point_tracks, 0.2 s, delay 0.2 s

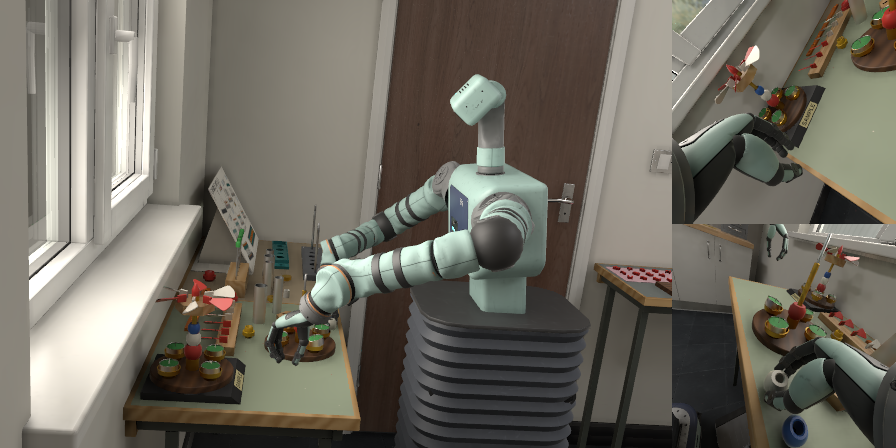R -16 255 1814, 24 97 -5, -65 12 -75, 24, tips 13 20 104, 20 57 105, 6 56 105. L -93 259 1356, -9 97 23, 92 17 -34, 19, tips 13 -24 105, 20 -55 105, 5 -55 105. Base. Camera 689, 9 -97 -23
0: (318.0, 276.1, 1.820)
1: (334.3, 319.3, 1.830)
2: (323.3, 323.1, 1.797)
3: (0.013, 0.020, 0.104)
4: (0.020, 0.057, 0.105)
5: (0.006, 0.056, 0.105)
10: (291.8, 298.3, 1.328)
11: (296.0, 359.1, 1.349)
12: (278.0, 354.4, 1.363)
13: (0.013, -0.024, 0.105)
14: (0.020, -0.055, 0.105)
15: (0.005, -0.055, 0.105)
base: (0.000, 0.000, 0.000)

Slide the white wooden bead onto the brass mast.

0: (319.2, 259.3, 1.802)
1: (333.8, 303.6, 1.807)
2: (326.4, 305.9, 1.785)
3: (0.013, 0.032, 0.101)
4: (0.019, 0.052, 0.104)
5: (0.005, 0.049, 0.103)
10: (291.8, 298.3, 1.328)
11: (296.0, 359.1, 1.349)
12: (277.9, 354.4, 1.363)
14: (0.020, -0.055, 0.106)
